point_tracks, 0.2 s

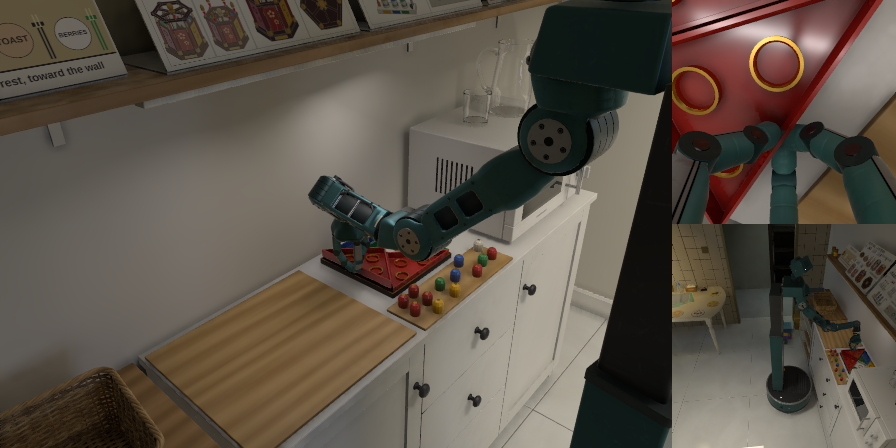R 45 104 1343, 7 86 50, -69 41 -60, 0, tips 0 -12 152, 6 3 152, -5 3 152. Base. Camera 1568, -4 -88 -47
0: (350.0, 223.3, 1.284)
1: (355.6, 263.1, 1.349)
2: (350.2, 266.7, 1.337)
3: (0.000, -0.012, 0.152)
4: (0.006, 0.003, 0.152)
5: (-0.005, 0.003, 0.152)
base: (0.000, 0.000, 0.000)

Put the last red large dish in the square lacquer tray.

0: (351.3, 224.3, 1.290)
1: (360.0, 261.7, 1.363)
2: (348.2, 269.8, 1.336)
3: (0.000, 0.010, 0.139)
4: (-0.021, -0.012, 0.129)
5: (0.023, -0.014, 0.128)
